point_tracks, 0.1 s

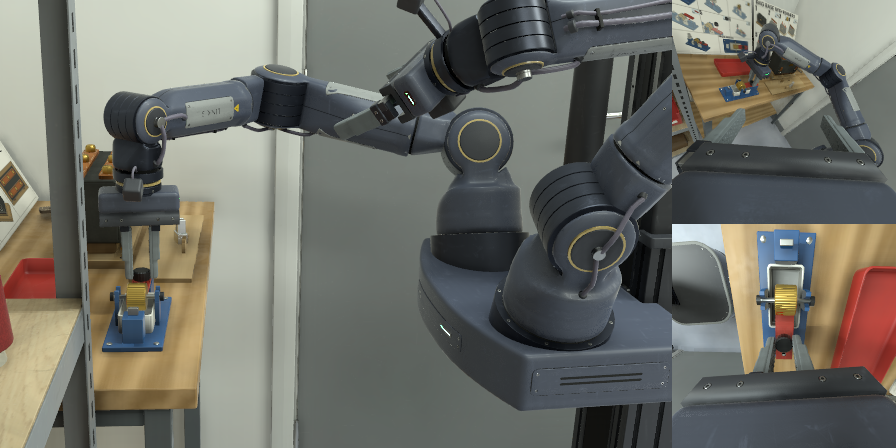R -283 66 1354, -3 95 30, -98 3 -21, 24. L 44 -145 1106, -61 21 76, 54 -59 60, 110. Base. Camera 551, 3 -95 -30
0: (137.8, 188.8, 1.318)
1: (155.7, 267.6, 1.359)
2: (125.1, 268.9, 1.350)
10: (442.9, 67.3, 1.014)
11: (399.5, 74.3, 1.145)
12: (342.9, 130.4, 1.067)
base: (0.000, 0.000, 0.000)

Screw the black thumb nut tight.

0: (137.8, 188.5, 1.319)
1: (150.8, 269.3, 1.351)
2: (129.8, 266.4, 1.359)
10: (442.9, 67.3, 1.015)
11: (399.4, 74.4, 1.145)
12: (342.9, 130.4, 1.067)
